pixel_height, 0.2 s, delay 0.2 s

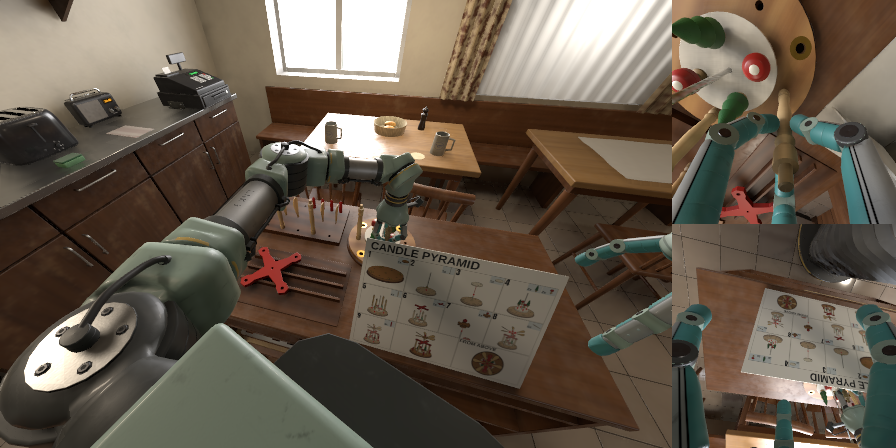R 375 275 124, 0 100 0, -84 0 54, 142, tips 0 -82 147, 71 41 147, -71 41 147. L 160 528 478, 0 100 -1, 79 0 -61, 13, tips 0 15 146, 13 -6 146, -13 -7 146. Base. Head 33 44. Camera 666, 0 70 72, 100 0 0

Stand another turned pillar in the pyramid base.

R635311391500500500500 L386237138500500500511t500506500i506497500m495497500 B500500500 E500500
